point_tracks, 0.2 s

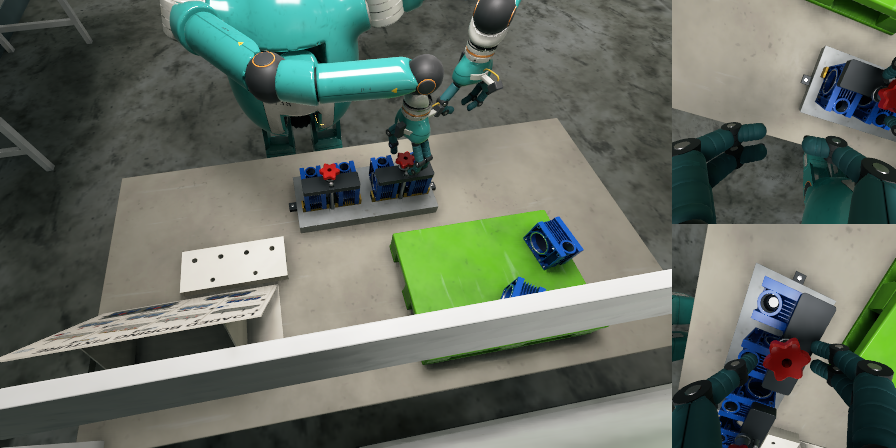R 169 -162 851, 2 50 86, 59 69 -41, 57, tips 0 -38 145, 12 37 146, -12 37 146. L 301 -282 852, 1 50 86, -91 37 -20, 33, tips 0 26 129, 12 -25 131, -12 -24 130. Base. Camera 822, -1 -50 -87
0: (412.1, 120.5, 0.747)
1: (393.1, 148.0, 0.867)
2: (414.2, 167.3, 0.835)
3: (0.000, -0.038, 0.145)
4: (0.012, 0.037, 0.146)
5: (-0.012, 0.037, 0.146)
10: (473.1, 65.4, 0.748)
11: (447.9, 112.3, 0.846)
12: (466.0, 105.8, 0.857)
13: (0.000, 0.026, 0.129)
14: (0.012, -0.025, 0.131)
15: (-0.012, -0.024, 0.130)
base: (0.000, 0.000, 0.000)

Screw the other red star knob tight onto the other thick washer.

0: (411.8, 121.2, 0.748)
1: (388.6, 152.7, 0.861)
2: (418.1, 163.4, 0.842)
10: (473.1, 65.6, 0.748)
11: (447.9, 112.4, 0.847)
12: (465.9, 105.9, 0.857)
14: (0.012, -0.025, 0.130)
